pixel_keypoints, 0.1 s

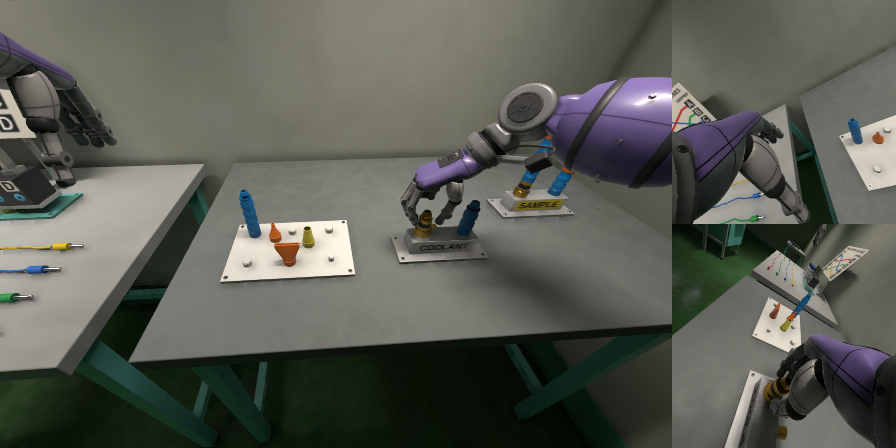R 181 -12 498, 1 77 64, -98 -10 14, 31, tips 15 23 124, 24 69 125, 6 70 125, -10 40 66. L -316 -88 318, 0 77 64, 30 61 -73, 96, tips 15 12 123, 21 -106 124, 4 -106 125, -13 -107 122. Camera 398, 0 -77 -64

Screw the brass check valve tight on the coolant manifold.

R605406499601485520577493480t500500500m500500500r500500500 L174219502229427501269370501
